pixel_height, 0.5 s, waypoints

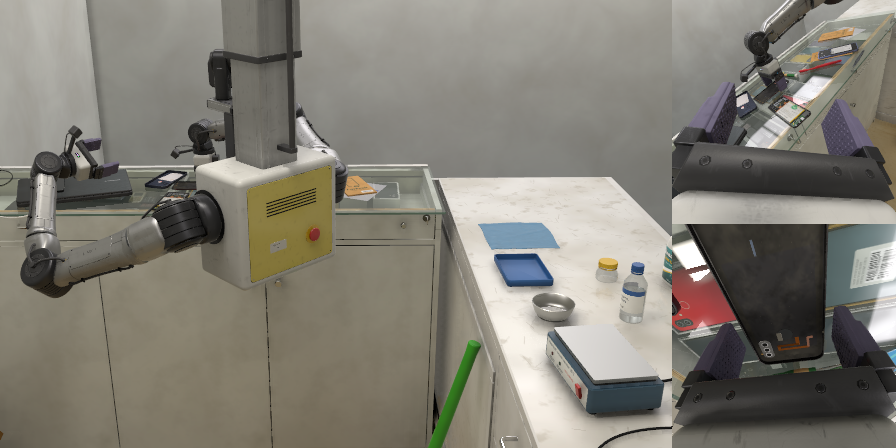R -433 852 2555, 0 100 0, 4 0 100, 92. L -649 652 2195, 72 0 69, 60 50 -63, 90. Base. Camera 866, 0 36 93, 100 1 0

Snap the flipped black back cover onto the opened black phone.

R205182012500500500493 L104155214 B500500500
